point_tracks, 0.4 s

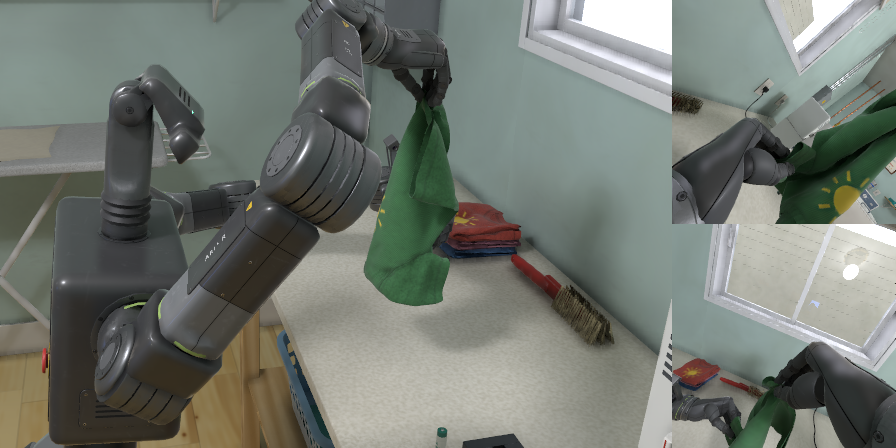R 129 -197 1206, 25 61 75, 89 -46 7, 0, tips 14 39 125, 21 53 126, 4 50 127, -13 47 122, -28 49 109. L 154 1 1373, -20 39 -90, -98 -7 19, 0, tips 14 -38 126, 22 -50 126, 4 -49 126, -12 -47 122, -28 -49 110. Base. Camera 1638, 3 -91 -40
0: (407.4, 25.0, 1.116)
1: (416.7, 92.5, 1.205)
2: (428.6, 86.4, 1.207)
3: (0.014, 0.039, 0.125)
4: (0.021, 0.053, 0.126)
5: (0.004, 0.050, 0.127)
6: (-0.013, 0.047, 0.122)
7: (-0.028, 0.049, 0.109)
10: (433.8, 198.0, 1.481)
11: (421.0, 223.4, 1.375)
12: (433.0, 224.1, 1.371)
13: (0.014, -0.038, 0.126)
14: (0.022, -0.050, 0.126)
15: (0.004, -0.049, 0.126)
16: (-0.012, -0.047, 0.122)
17: (-0.028, -0.049, 0.110)
base: (0.000, 0.000, 0.000)

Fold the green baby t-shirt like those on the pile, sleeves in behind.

0: (407.2, 25.0, 1.116)
1: (416.7, 92.4, 1.205)
2: (428.6, 86.3, 1.207)
3: (0.017, 0.060, 0.117)
4: (0.020, 0.041, 0.122)
5: (0.005, 0.042, 0.124)
10: (433.7, 198.0, 1.481)
11: (420.9, 223.3, 1.375)
12: (433.1, 224.1, 1.371)
13: (0.017, -0.060, 0.117)
14: (0.020, -0.038, 0.121)
15: (0.005, -0.043, 0.123)
17: (-0.028, -0.048, 0.110)
